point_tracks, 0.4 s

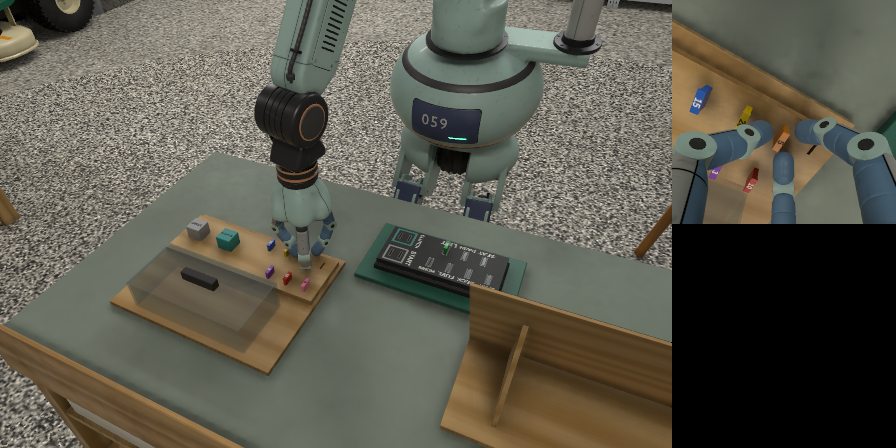R -49 48 823, 4 77 64, 89 27 -37, 22, tips 0 -19 146, 16 9 147, -16 9 147. Base. Camera 1354, -4 -76 -65
0: (298.9, 193.5, 0.745)
1: (294.1, 248.6, 0.830)
2: (316.1, 255.8, 0.815)
3: (0.000, -0.019, 0.146)
4: (0.016, 0.009, 0.147)
5: (-0.016, 0.009, 0.147)
base: (0.000, 0.000, 0.000)

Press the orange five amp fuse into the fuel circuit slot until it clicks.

0: (298.9, 194.1, 0.746)
1: (296.5, 249.9, 0.829)
2: (313.4, 255.5, 0.817)
3: (0.000, -0.014, 0.146)
4: (0.011, 0.007, 0.147)
5: (-0.011, 0.007, 0.147)
